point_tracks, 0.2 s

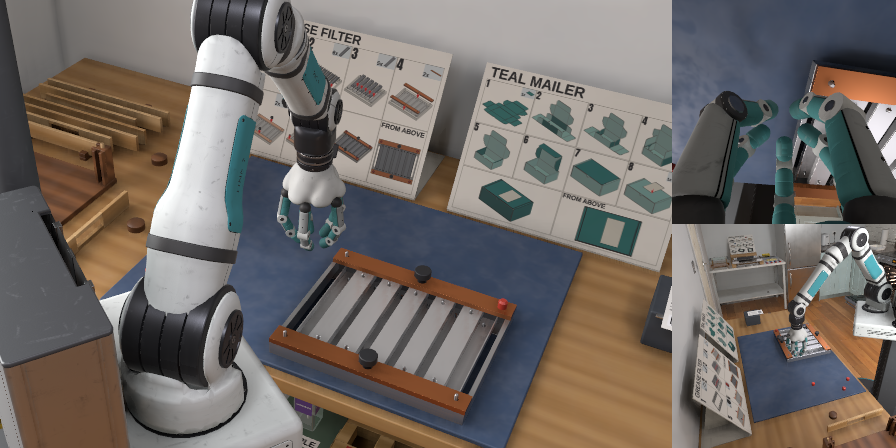R -40 20 1554, -3 81 59, 32 57 -76, 30, tips 0 -23 146, 22 -7 146, 14 18 147, -13 19 147, -22 -7 147. Base. Camera 1833, 4 -80 -59
0: (313.4, 176.7, 1.483)
1: (308.0, 226.1, 1.573)
2: (316.6, 242.5, 1.535)
3: (0.000, -0.023, 0.146)
4: (0.022, -0.007, 0.146)
5: (0.014, 0.018, 0.147)
6: (-0.013, 0.019, 0.147)
7: (-0.022, -0.007, 0.147)
base: (0.000, 0.000, 0.000)

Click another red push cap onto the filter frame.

0: (284.7, 170.0, 1.497)
1: (279.5, 219.5, 1.586)
2: (288.7, 235.3, 1.549)
